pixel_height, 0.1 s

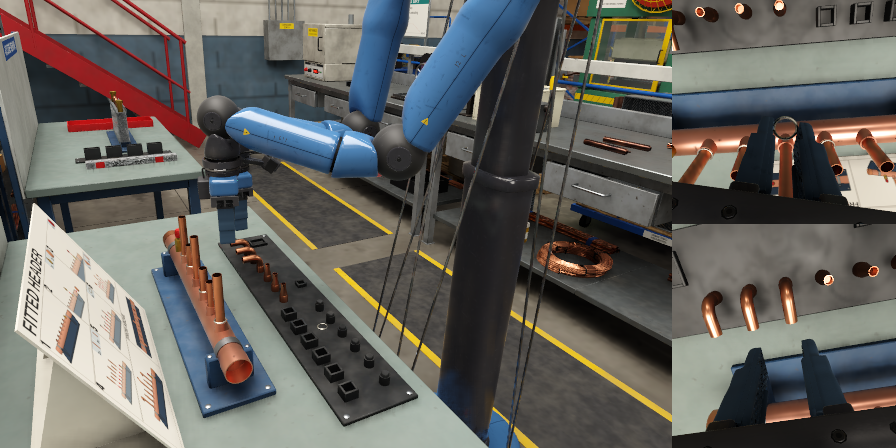R -215 426 1028, 0 100 1, 46 0 -89, 32. L -201 382 857, 0 100 0, 22 0 -98, 20. Base. Camera 555, 1 38 92, 100 -2 0

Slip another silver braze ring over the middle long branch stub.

R237221129 L205224200500484500480 B500500500
